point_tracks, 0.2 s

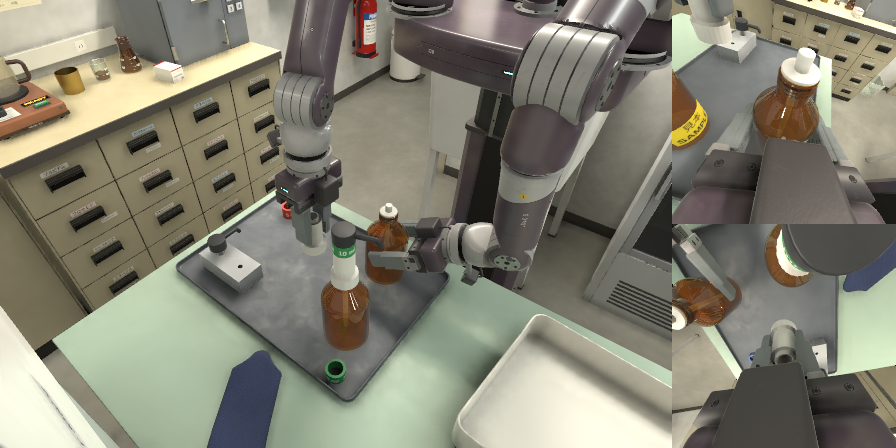R -38 9 695, 2 75 66, -67 50 -55, 31. L 95 37 787, -77 2 64, 50 -59 63, 77. Base. Camera 633, -3 -74 -67
0: (307.6, 166.9, 0.616)
1: (322.7, 220.8, 0.709)
2: (300.6, 236.6, 0.680)
10: (446.9, 243.3, 0.710)
11: (397.0, 227.2, 0.817)
12: (374.5, 259.9, 0.756)
base: (0.000, 0.000, 0.000)

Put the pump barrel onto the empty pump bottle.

0: (334.5, 141.0, 0.603)
1: (344.8, 198.4, 0.698)
2: (327.8, 214.5, 0.669)
10: (447.0, 243.2, 0.710)
11: (396.4, 228.1, 0.815)
12: (375.3, 258.8, 0.758)
